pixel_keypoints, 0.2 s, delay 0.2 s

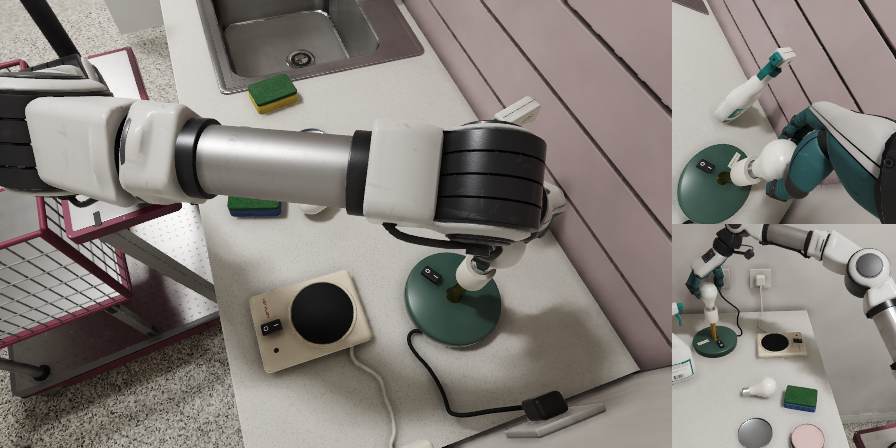R 201 23 486, 14 61 78, 71 -61 36, 53, tips 15 12 124, 24 80 126, 6 80 125, -10 42 57. Camera 657, 3 -48 -88

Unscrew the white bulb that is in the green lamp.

R682431489653565491670488509t499496500i500505500m500505500r500499500
